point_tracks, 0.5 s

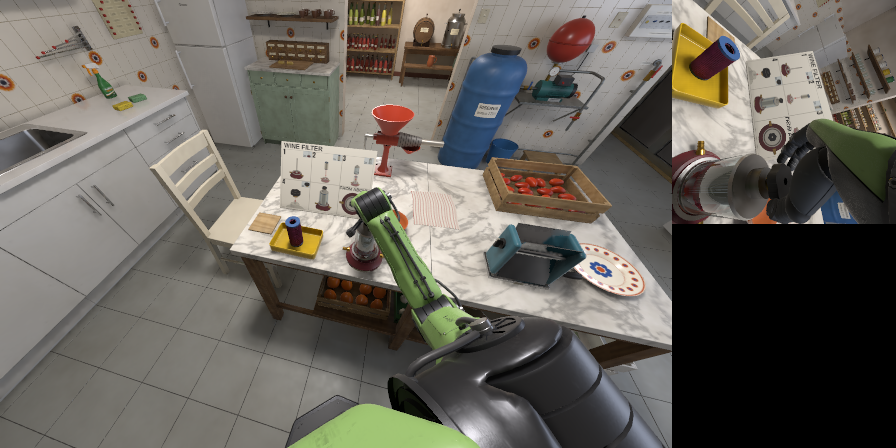R 109 -22 758, 43 41 80, -46 -66 59, 45, tips 14 16 124, 24 77 126, 6 77 125, -10 40 64. Base. Camera 1566, 0 -68 -74
0: (354.9, 198.0, 0.662)
1: (373.9, 222.8, 0.739)
2: (363.0, 210.1, 0.777)
3: (0.014, 0.016, 0.124)
4: (0.024, 0.077, 0.126)
5: (0.006, 0.077, 0.125)
6: (-0.010, 0.040, 0.064)
base: (0.000, 0.000, 0.000)

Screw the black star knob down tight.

0: (353.2, 210.8, 0.653)
1: (373.5, 220.2, 0.747)
2: (363.4, 213.6, 0.767)
3: (0.016, 0.028, 0.123)
4: (0.024, 0.068, 0.125)
5: (0.006, 0.070, 0.125)
